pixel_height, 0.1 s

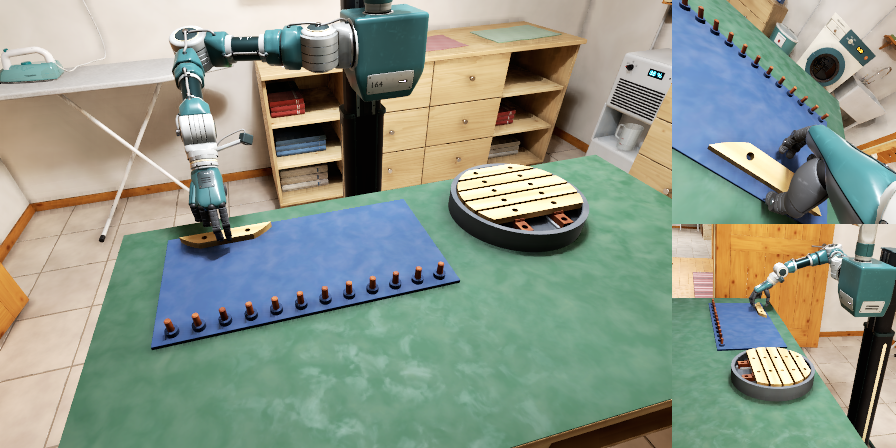R -282 540 709, 0 100 -1, 24 -1 -97, 57, tips 15 11 125, 24 82 126, 6 82 125, -10 40 66, -22 39 59. Base. Camera 586, -2 61 79, 100 4 0

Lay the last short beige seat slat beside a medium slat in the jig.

R224227040501499500491t500505500i500496500m500495500r500500500l500500500
